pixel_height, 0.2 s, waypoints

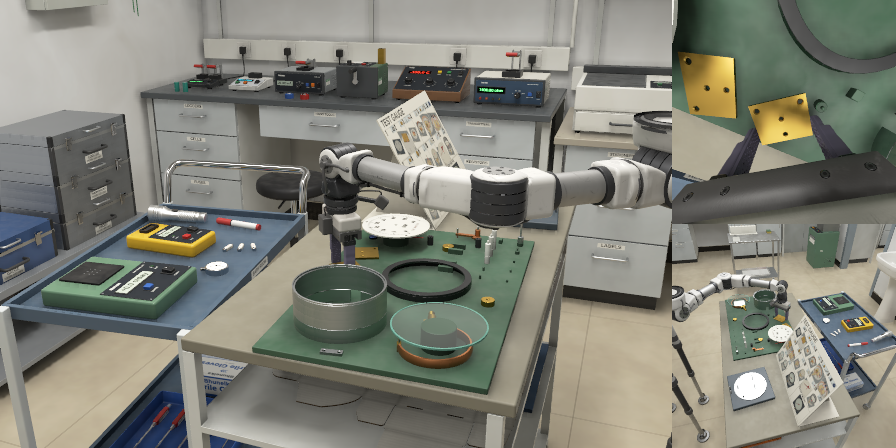R 2 603 1392, 1 100 1, 33 0 -94, 71. Base. Camera 632, -1 35 94, 100 2 0

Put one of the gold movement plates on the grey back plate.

R346238083499500500490 B500499500
